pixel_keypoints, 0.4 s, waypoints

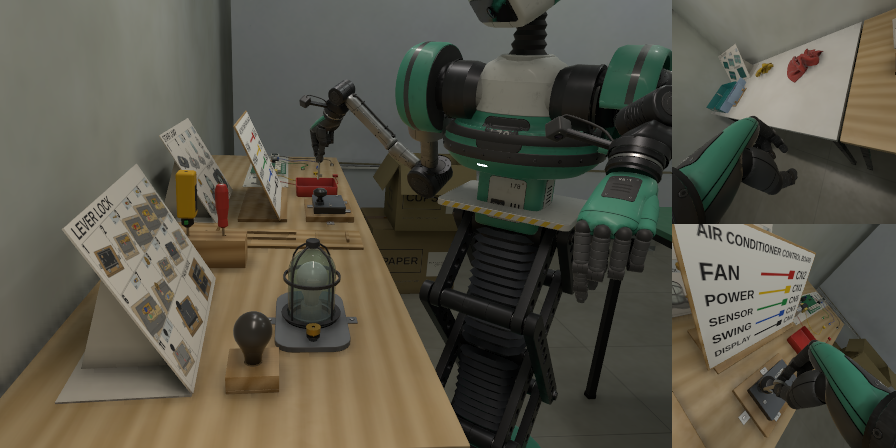R -51 -201 1546, -4 95 30, -45 -28 85, 0, tips 15 39 124, 16 53 125, 6 45 63, -10 42 56, -22 41 51. L 301 73 618, -3 95 31, 62 -22 75, 15, tips 15 -26 125, 15 -68 126, 6 -43 74, -10 -40 66, -21 -39 59. Base. Camera 488, 4 -95 -31

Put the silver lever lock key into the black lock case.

R499339548499399547498397547t501510497i502490497m500500500r499500500l501499501 L768444500752581503743597497t500500500i500500500m500500500r500500500l500499499 B500500500
